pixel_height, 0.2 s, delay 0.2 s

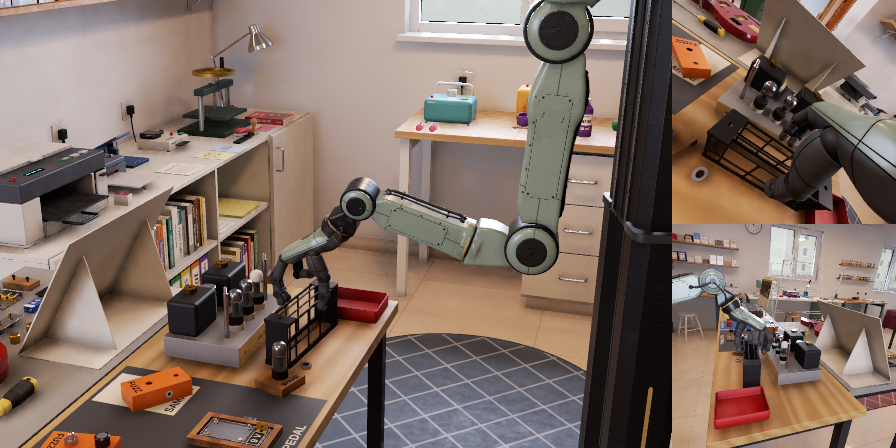R -69 736 1663, 0 100 0, -90 0 43, 69, tips 19 11 149, 31 100 150, 8 99 150, -14 48 76. Base. Camera 839, 0 32 95, 100 0 0

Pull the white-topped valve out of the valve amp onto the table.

R301296107500500500498t500502500i500499500m500498500r500500503 B500500500
